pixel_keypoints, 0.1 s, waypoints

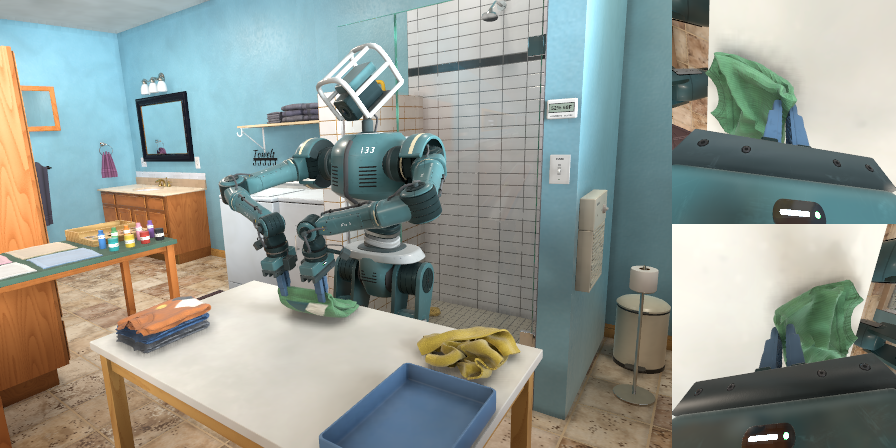R -147 195 1335, 15 92 35, 47 -38 79, 7. L -36 203 1278, 14 92 36, -48 38 -79, 7. Base. Camera 1382, -5 -98 -20

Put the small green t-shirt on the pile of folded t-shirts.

R442528503448586501451582496 L480533503485594502488590497 B500500500
